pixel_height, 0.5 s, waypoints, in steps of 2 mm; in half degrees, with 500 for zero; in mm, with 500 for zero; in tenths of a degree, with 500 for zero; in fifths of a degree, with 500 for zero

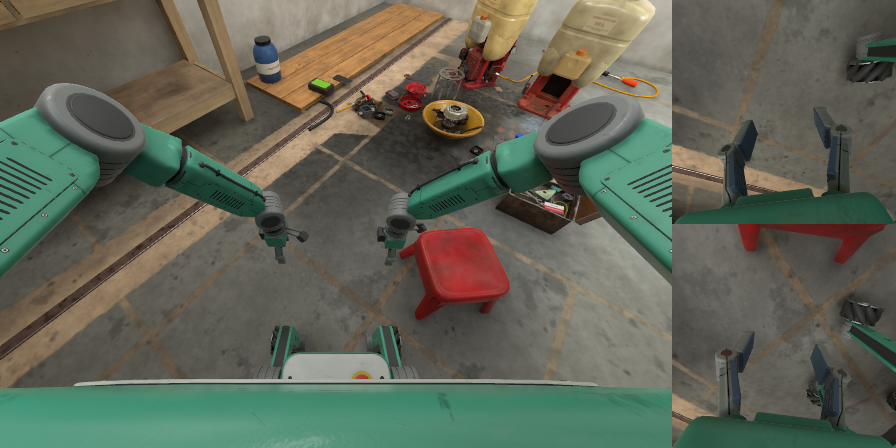R 167 707 350, 0 100 0, -2 0 -100, 70. L -172 707 356, 0 100 0, -2 0 -100, 69. Base. Head 0 57. Camera 1006, 0 84 54, 100 0 0

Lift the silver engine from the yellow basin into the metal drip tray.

R386250149500500500500 L283248149500499500500 B625527475
